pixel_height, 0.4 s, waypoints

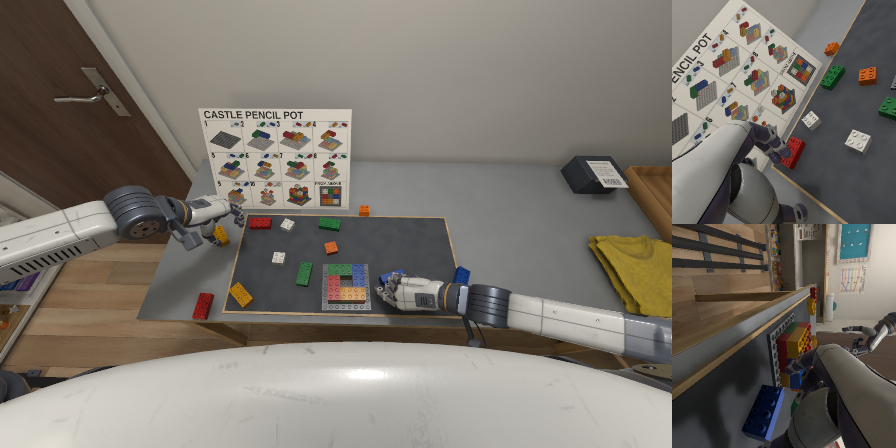R 156 645 223, -19 71 68, -96 0 -27, 61, tips 15 -5 124, 15 98 126, 6 44 74, -10 40 66, -22 39 60. L -269 556 326, 0 100 0, -55 0 -83, 54, tips 15 -12 125, 24 -81 126, 7 -82 125, -10 -40 66, -21 -39 59. Base. Head -1 58. Camera 696, 0 85 53, 100 0 0

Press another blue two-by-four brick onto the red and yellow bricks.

R392278034500496500491t500508500i500494500m500500500r500500500l500500500 L227231141500500500501t500500500i500500500m500500501r500500500l500500500 B500500500
